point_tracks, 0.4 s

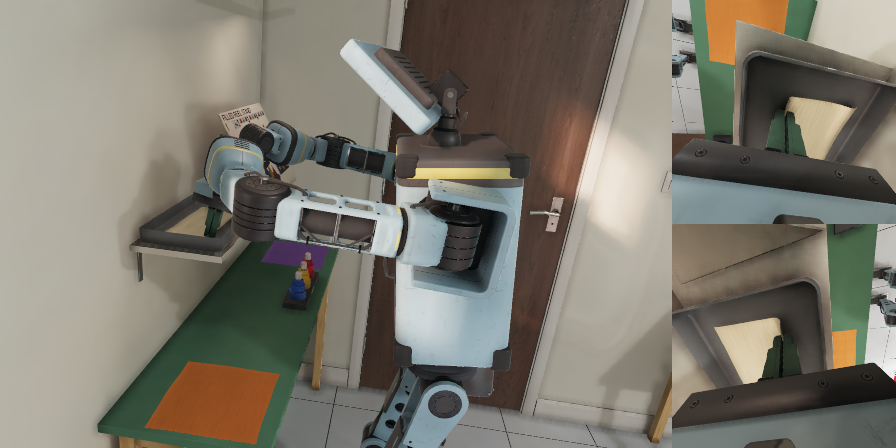R -277 -40 1340, -33 88 35, 93 35 -1, 2. L -304 19 1163, -32 88 35, -94 -35 2, 2. Base. Camera 804, 9 -94 -33
0: (247.0, 169.3, 1.298)
1: (232.0, 207.3, 1.340)
2: (239.2, 210.1, 1.340)
10: (221.2, 186.0, 1.121)
11: (205.4, 229.4, 1.163)
12: (213.7, 232.5, 1.163)
base: (0.000, 0.000, 0.000)

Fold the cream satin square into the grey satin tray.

0: (246.8, 169.8, 1.298)
1: (232.6, 208.1, 1.340)
2: (239.3, 210.6, 1.340)
10: (221.5, 186.8, 1.122)
11: (205.9, 230.3, 1.164)
12: (214.0, 233.3, 1.163)
